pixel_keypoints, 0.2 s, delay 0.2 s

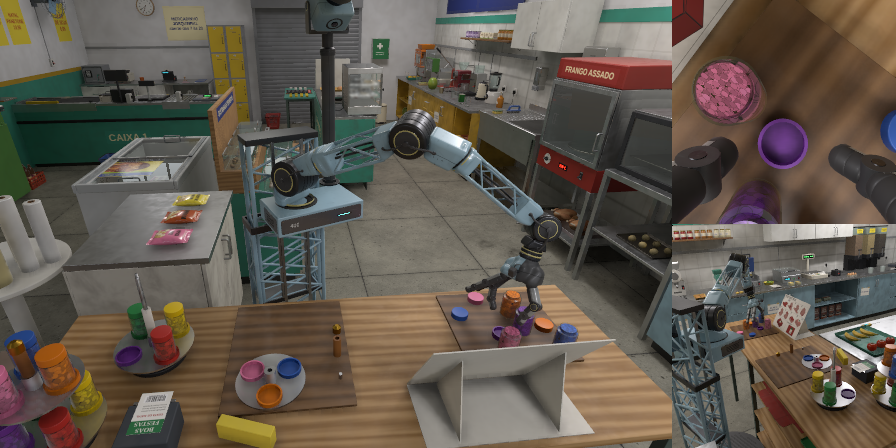R 527 266 1220, -26 94 23, -62 -35 70, 66, tips 0 -46 176, 30 125 157, 0 44 178, -30 125 157. Base. Camera 899, 0 -89 -45

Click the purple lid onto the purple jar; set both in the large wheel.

R678601524679664521651640525t500500500i500500500m500500500r500500501
